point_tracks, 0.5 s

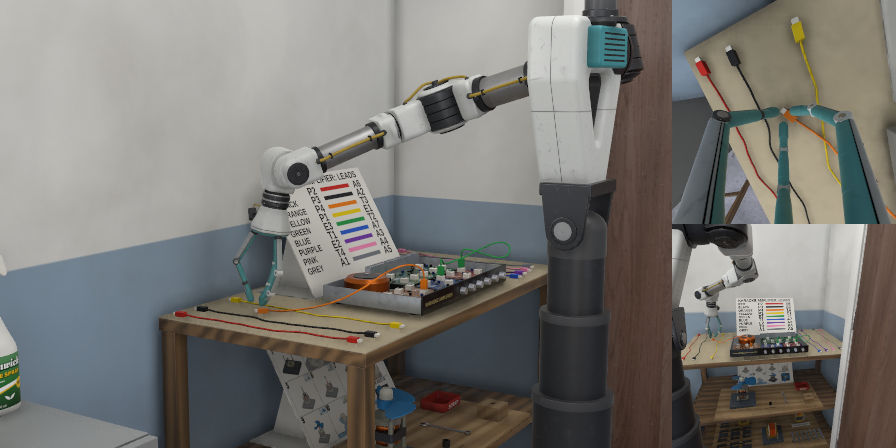R -167 161 2143, -18 97 14, 98 16 13, 19, tips 0 -15 198, 15 8 199, -14 8 199. Base. Camera 1345, 0 -99 -15
0: (266.9, 243.5, 2.126)
1: (248.6, 296.2, 2.141)
2: (266.4, 298.9, 2.146)
3: (0.000, -0.015, 0.198)
4: (0.015, 0.008, 0.199)
5: (-0.014, 0.008, 0.199)
base: (0.000, 0.000, 0.000)

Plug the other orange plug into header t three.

0: (269.3, 245.2, 2.126)
1: (250.1, 297.5, 2.142)
2: (269.6, 300.7, 2.145)
3: (0.000, -0.017, 0.199)
4: (0.016, 0.008, 0.199)
5: (-0.015, 0.008, 0.199)
